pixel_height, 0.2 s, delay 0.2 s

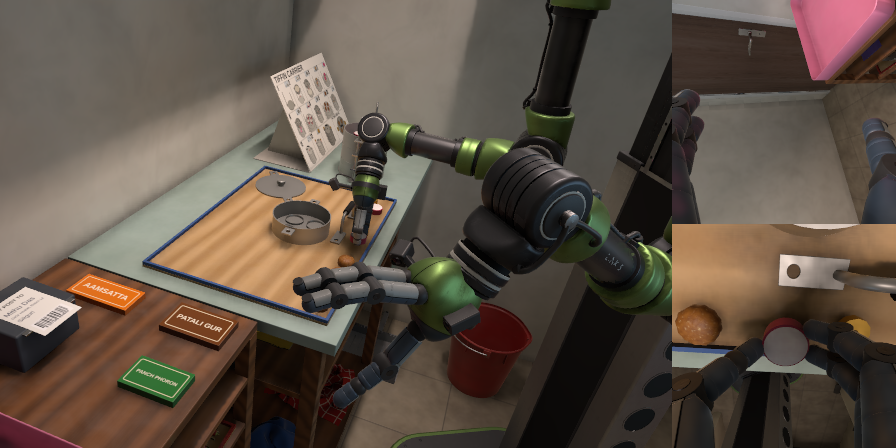R 128 618 1056, 1 100 0, 17 0 99, 31, tips 0 -24 145, 12 23 146, -12 24 147. L 37 339 367, -87 34 -36, 31 94 13, 126, tips 0 75 145, 12 -74 147, -12 -74 147. Base. Camera 663, 6 49 87, 99 -12 0

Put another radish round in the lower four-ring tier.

R360201099497532497485t500507498i500495499m500494499 L332347324 B500500500
